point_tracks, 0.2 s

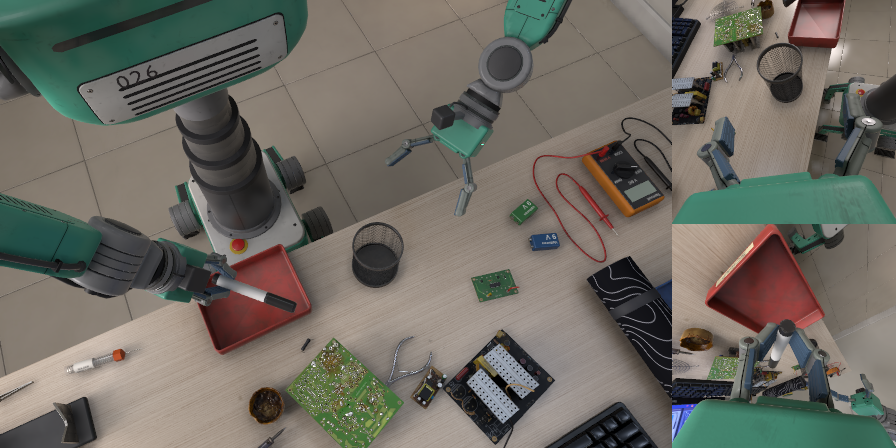R -173 89 775, 42 24 87, 33 -94 10, 17. L 137 -55 801, -50 79 36, -75 -60 29, 116. Camera 843, -2 -41 -91
0: (167.2, 268.2, 0.670)
1: (218.4, 292.3, 0.773)
2: (226.9, 269.6, 0.777)
10: (465.7, 123.4, 0.758)
11: (388.0, 164.4, 0.820)
12: (456.2, 214.0, 0.781)

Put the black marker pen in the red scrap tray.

0: (165.9, 268.6, 0.686)
1: (216.8, 295.4, 0.786)
2: (222.2, 276.5, 0.792)
10: (465.8, 123.4, 0.758)
11: (388.0, 164.4, 0.820)
12: (456.2, 214.0, 0.781)
